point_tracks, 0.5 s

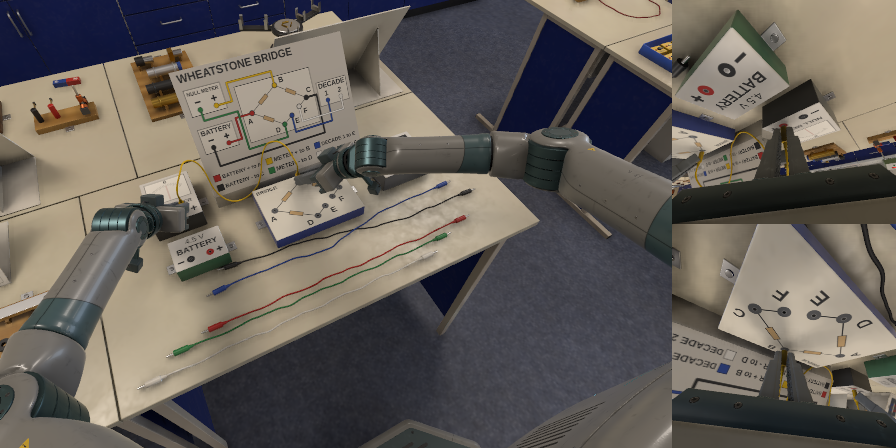R -87 -118 1028, -63 8 77, -54 68 -51, 11. L -363 -38 938, 1 -18 98, -100 -6 0, 11. Base. Camera 828, 3 -59 -81
0: (330.0, 168.0, 0.935)
1: (304.5, 173.2, 1.036)
2: (297.6, 180.5, 1.020)
10: (156.3, 214.8, 0.820)
11: (172.9, 206.4, 0.938)
12: (186.1, 207.1, 0.938)
base: (0.000, 0.000, 0.000)

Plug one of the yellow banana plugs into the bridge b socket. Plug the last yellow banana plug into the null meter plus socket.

0: (329.2, 169.1, 0.939)
1: (303.6, 176.0, 1.038)
2: (299.0, 180.8, 1.028)
10: (157.7, 215.0, 0.825)
11: (176.7, 207.9, 0.943)
12: (185.1, 208.3, 0.943)
